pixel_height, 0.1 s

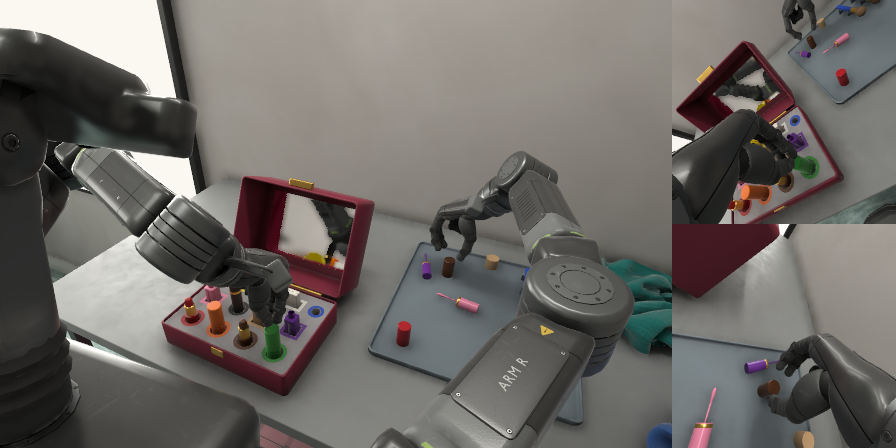R 234 486 679, 0 100 0, -61 0 79, 34, tips 15 22 124, 24 71 125, 6 71 125, -10 40 66, -21 39 60. L -96 432 436, 0 100 0, -45 0 -89, 0, tips 15 -41 124, 24 -50 125, 6 -50 125, -10 -41 61, -21 -40 55. Base. Camera 559, 0 53 85, 100 0 0

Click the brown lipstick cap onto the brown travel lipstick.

R452248072500500499501t500500500i500499500m500500500l500500500 L269315127500500500501t500497499i499502499m500502498r500501500l501500500 B500500500
